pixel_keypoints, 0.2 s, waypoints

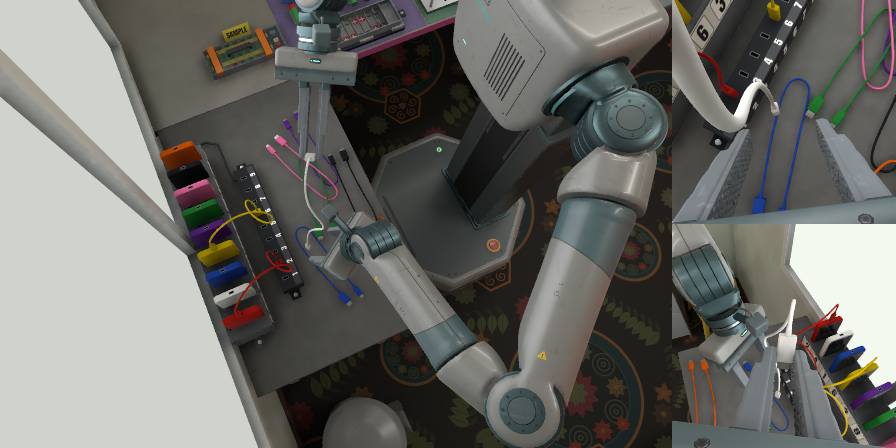R -42 -126 900, -8 92 39, -99 -10 3, 16. L -24 49 1131, -36 5 93, 52 -82 25, 64. Base. Camera 1226, 0 -29 -96

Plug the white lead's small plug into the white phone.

R478283501480390501469388500 L509530499 B500501500
